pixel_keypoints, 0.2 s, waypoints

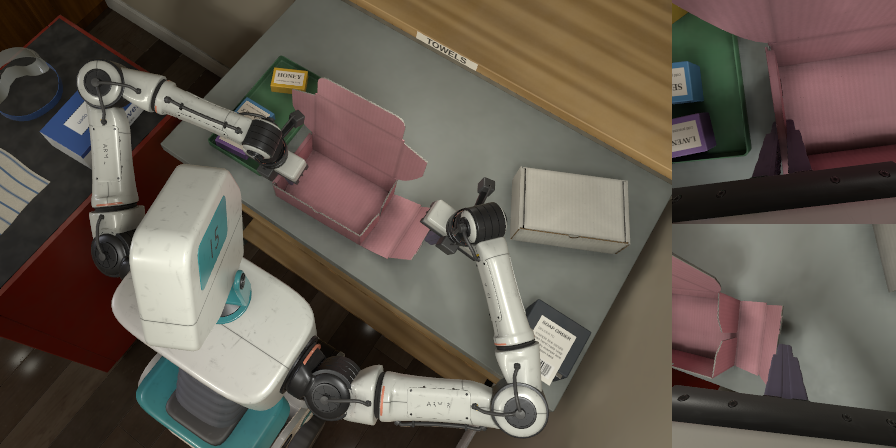R 203 29 1201, -16 12 98, 81 58 6, 0. L -110 -109 1320, 11 20 97, 85 50 -20, 9. Base. Camera 1204, 0 -37 -93

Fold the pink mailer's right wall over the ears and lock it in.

R614492489582498486588507488 L442406501457433502449426501 B500500500
